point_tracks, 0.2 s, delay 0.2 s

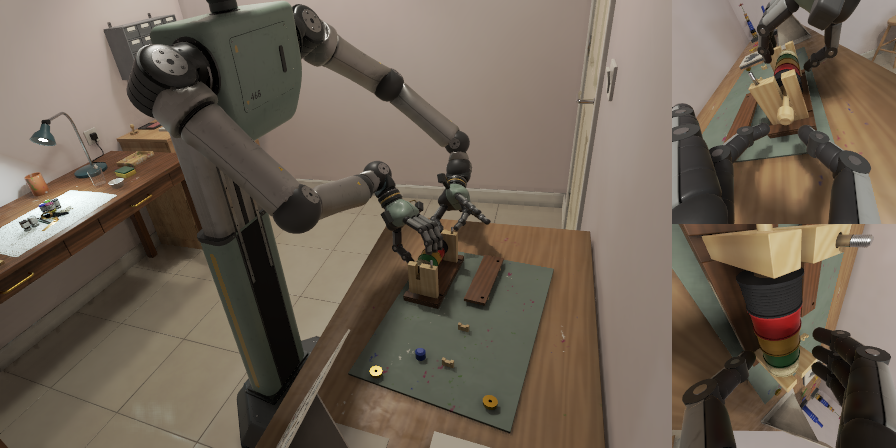R 215 74 1128, 46 86 -21, 54 -46 -70, 66, tips 0 -43 145, 23 41 146, 0 41 147, -23 41 146. L 315 9 1250, -28 77 -57, -72 22 66, 32, tips 0 26 144, 23 -98 133, 0 -24 146, -23 -101 130. Base. Camera 762, -15 -85 -51
0: (397.0, 211.5, 1.153)
1: (408.9, 259.2, 1.158)
2: (432.0, 245.2, 1.097)
3: (0.000, -0.043, 0.145)
4: (0.023, 0.041, 0.146)
5: (0.000, 0.041, 0.147)
6: (-0.023, 0.041, 0.146)
10: (453.4, 194.8, 1.318)
11: (439.7, 228.4, 1.267)
12: (456.2, 224.3, 1.233)
13: (0.000, 0.026, 0.144)
14: (0.023, -0.098, 0.133)
15: (0.000, -0.024, 0.146)
16: (-0.023, -0.101, 0.130)
base: (0.000, 0.000, 0.000)

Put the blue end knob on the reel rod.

0: (396.9, 211.5, 1.153)
1: (407.3, 260.2, 1.162)
2: (433.7, 244.1, 1.093)
3: (0.000, -0.052, 0.147)
4: (0.023, 0.060, 0.147)
5: (0.000, 0.051, 0.148)
6: (-0.023, 0.060, 0.147)
10: (453.3, 194.7, 1.319)
11: (439.5, 228.3, 1.267)
12: (456.2, 224.2, 1.233)
14: (0.023, -0.102, 0.130)
16: (-0.023, -0.103, 0.130)
